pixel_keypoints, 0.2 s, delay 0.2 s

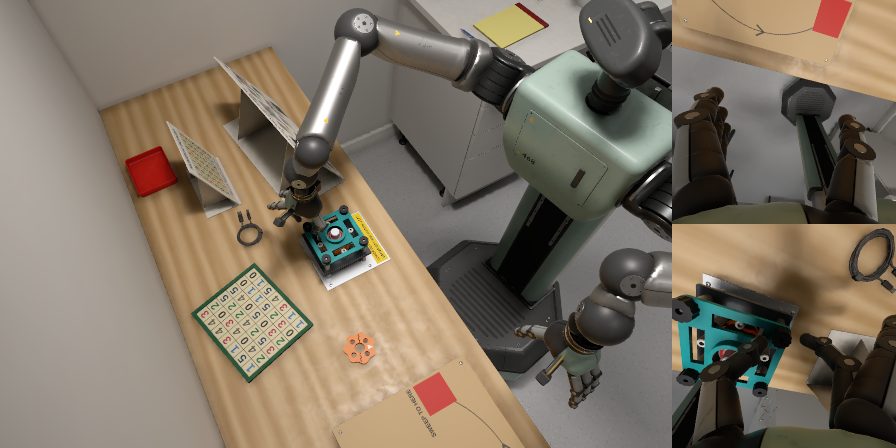R -77 -2 1287, 0 49 87, -79 -54 30, 37, tips 0 -28 145, 23 103 129, 0 26 147, -23 103 129. L 403 259 930, 4 51 86, -60 -67 43, 126, tips 0 76 145, 23 -74 147, 0 -74 147, -23 -74 147. Base. Camera 1222, -4 -51 -86

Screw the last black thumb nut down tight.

R467461502481504503458492499t500500500i500500500m500500500r500501499 L736675500 B500500500
